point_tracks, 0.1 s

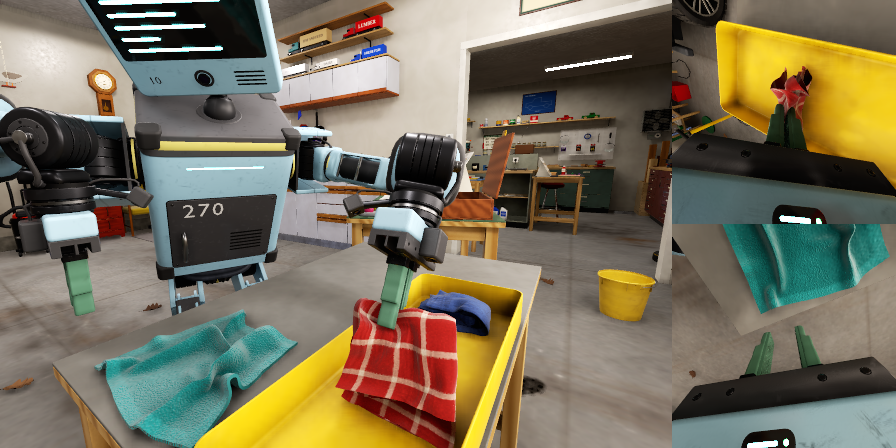R -342 102 429, 2 98 19, 70 12 -71, 31. L 65 112 382, -26 94 -22, 54 33 78, 3. Base. Camera 302, -2 -98 -18
0: (64.8, 210.6, 0.407)
1: (78.3, 293.6, 0.447)
2: (83.5, 304.7, 0.411)
10: (410.3, 222.6, 0.408)
11: (392.8, 317.7, 0.391)
12: (385.1, 315.7, 0.374)
base: (0.000, 0.000, 0.000)

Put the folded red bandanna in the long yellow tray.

10: (419.1, 228.7, 0.433)
11: (402.3, 318.1, 0.415)
12: (396.3, 316.6, 0.400)
